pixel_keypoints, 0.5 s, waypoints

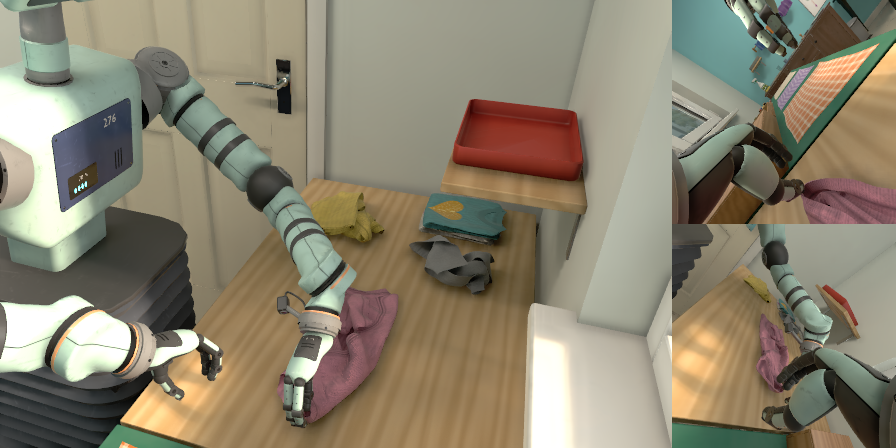R -195 214 767, 16 81 56, 71 -49 51, 33, tips 12 17 104, 18 63 105, 3 63 105. L -51 278 833, 1 97 25, 29 -25 93, 26, tips 12 -20 104, 18 -58 105, 4 -59 105. Base. Camera 723, 2 -85 -52

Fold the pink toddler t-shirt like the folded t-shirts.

R328639500339752499374712502t500500500i500500500m500500500 L487558493496652511489680508t500502500i500498500m500499500 B500500500
